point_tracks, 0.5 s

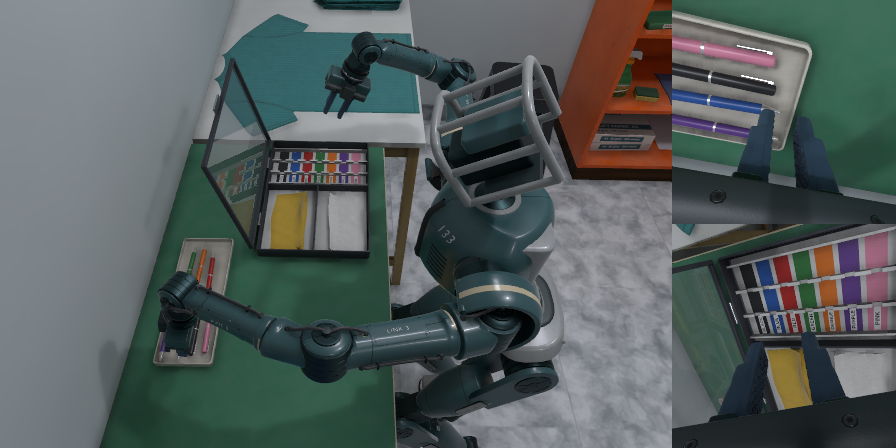R -6 -304 1524, -39 59 71, 92 27 28, 30. L -324 260 1207, -16 64 75, -3 75 -66, 18. Base. Camera 1148, 0 -66 -75
0: (350.8, 75.4, 1.439)
1: (324.2, 107.0, 1.517)
2: (341.2, 113.0, 1.531)
10: (180.8, 315.7, 1.118)
11: (181.4, 353.0, 1.195)
12: (185.1, 337.2, 1.220)
base: (0.000, 0.000, 0.000)

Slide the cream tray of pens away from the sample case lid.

0: (350.7, 75.5, 1.439)
1: (324.2, 107.1, 1.517)
2: (341.2, 113.1, 1.531)
10: (187.7, 327.2, 1.130)
11: (187.8, 363.4, 1.207)
12: (191.3, 347.6, 1.232)
